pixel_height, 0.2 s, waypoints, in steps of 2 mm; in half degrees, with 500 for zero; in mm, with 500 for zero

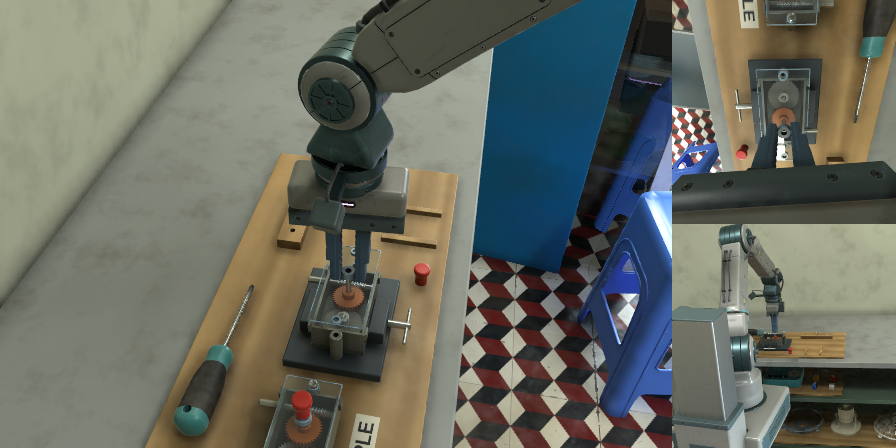R 7 527 520, 0 100 -1, -99 0 14, 15. Camera 1438, -1 67 74, 100 1 0

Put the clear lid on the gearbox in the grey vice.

R347270453500500500485
